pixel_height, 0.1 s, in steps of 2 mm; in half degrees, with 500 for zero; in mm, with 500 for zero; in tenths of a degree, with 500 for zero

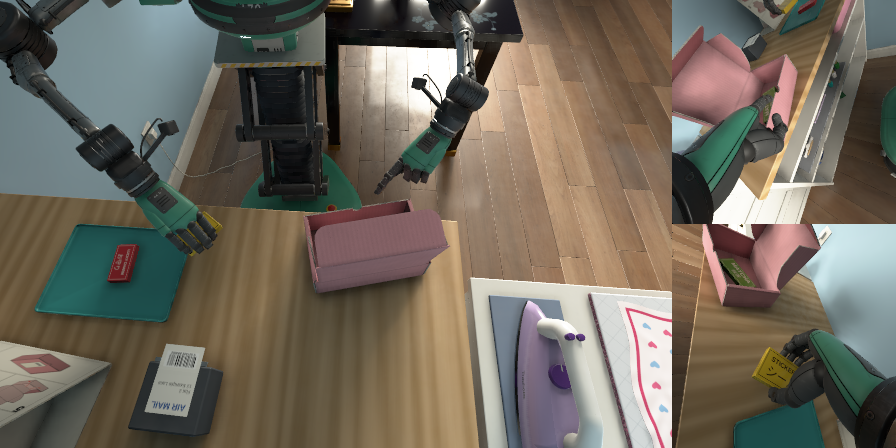R -296 628 327, 0 100 0, 78 0 -62, 50, tips 15 13 125, 21 78 125, 4 78 125, -13 78 122, -28 75 109. L 160 674 489, -2 100 -1, 73 2 69, 0, tips 32 -83 88, 27 -144 97, 5 -40 64, -10 -37 59, -21 -38 54. Base. Camera 1551, -2 88 47, 100 2 0

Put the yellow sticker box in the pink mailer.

R222223461500506500485t500514499i500493499m500496499r500498500l500500500 L407176438500500500500t500500500i500500500m500500500r499501500l500500500 B500500500
